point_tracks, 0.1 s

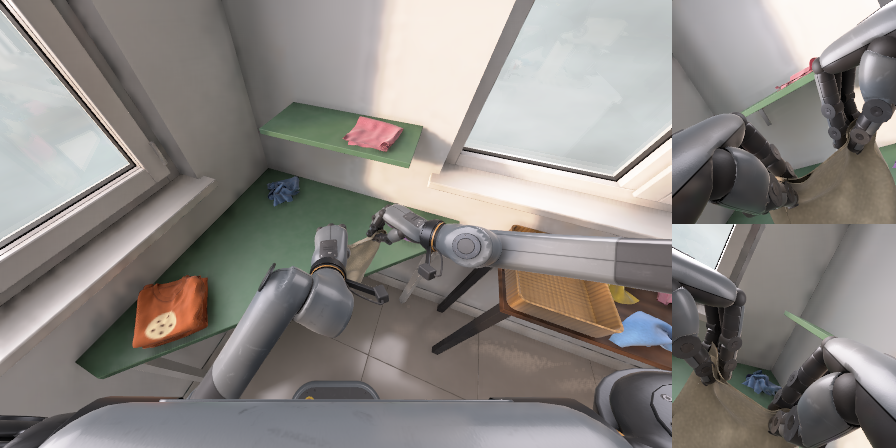R 94 24 558, -44 35 83, -48 -87 12, 0, tips 16 38 124, 24 50 125, 6 49 126, -13 48 121. L 13 51 540, 12 17 98, 9 98 -18, 0, tips 16 -41 125, 24 -54 126, 6 -52 126, -13 -48 121. Base. Head 0 50. Camera 1521, 0 -64 -77
0: (406.4, 213.9, 0.459)
1: (374.8, 236.1, 0.557)
2: (370.7, 229.1, 0.560)
3: (0.016, 0.038, 0.124)
4: (0.024, 0.050, 0.125)
5: (0.006, 0.049, 0.126)
6: (-0.013, 0.048, 0.121)
10: (334.3, 239.3, 0.423)
11: (340.8, 248.3, 0.538)
12: (340.0, 240.1, 0.542)
13: (0.016, -0.041, 0.125)
14: (0.024, -0.054, 0.126)
15: (0.006, -0.052, 0.126)
16: (-0.013, -0.048, 0.121)
base: (0.000, 0.000, 0.000)
head: (0.001, 0.881)

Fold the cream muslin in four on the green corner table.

0: (406.7, 216.8, 0.461)
1: (375.5, 238.9, 0.559)
2: (371.4, 231.9, 0.562)
3: (0.021, 0.068, 0.110)
4: (0.023, 0.033, 0.117)
5: (0.006, 0.039, 0.120)
6: (-0.013, 0.048, 0.120)
10: (334.9, 242.8, 0.425)
11: (341.2, 251.1, 0.541)
12: (340.4, 242.8, 0.544)
13: (0.021, -0.074, 0.109)
14: (0.022, -0.033, 0.117)
15: (0.006, -0.039, 0.119)
